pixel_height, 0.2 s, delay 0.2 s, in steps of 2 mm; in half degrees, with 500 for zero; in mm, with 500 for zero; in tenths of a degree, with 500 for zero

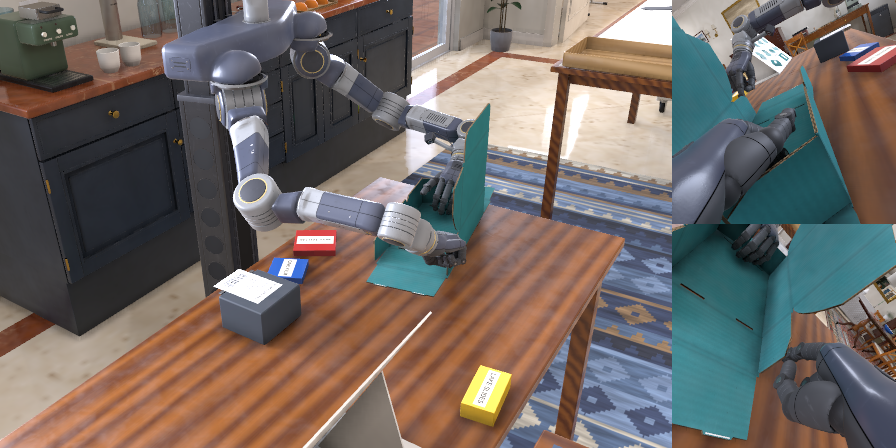R 203 792 1231, 22 97 6, 62 -19 76, 0, tips 33 78 94, 29 110 121, 5 40 64, -10 38 59, -22 37 54. L 241 826 1591, -31 89 -32, 22 40 89, 0, tips 60 -93 84, 23 -58 116, 5 -61 121, -12 -57 115, -31 -56 103. Base. Camera 1596, -1 48 88, 100 3 0

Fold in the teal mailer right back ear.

R424265398496509491500t501500501i500500499m500500500r500500500l500500500 L436214377503500502500t500500500i500501500m500501502r500501502l500499500 B500500500
